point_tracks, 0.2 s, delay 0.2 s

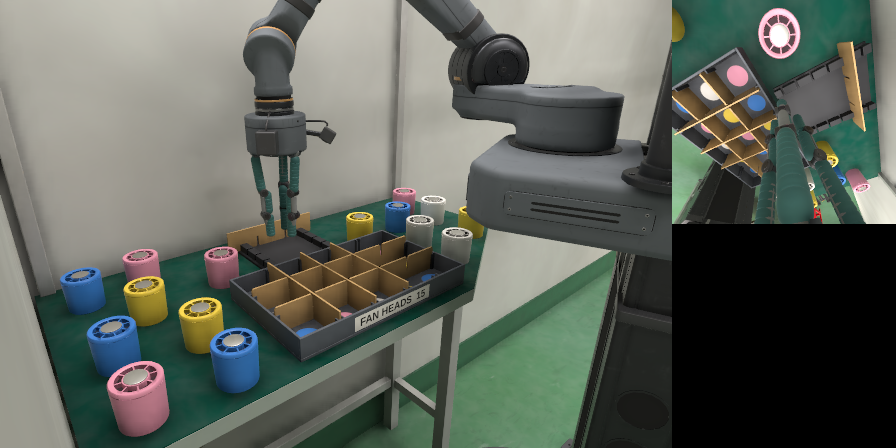R -96 4 803, 2 93 36, -81 -20 56, 28. Base. Camera 389, -1 -93 -36
0: (277.0, 159.6, 0.761)
1: (291.5, 228.1, 0.790)
2: (271.7, 222.7, 0.817)
base: (0.000, 0.000, 0.000)

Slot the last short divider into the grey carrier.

0: (267.0, 149.3, 0.851)
1: (278.5, 211.6, 0.878)
2: (264.7, 205.9, 0.911)
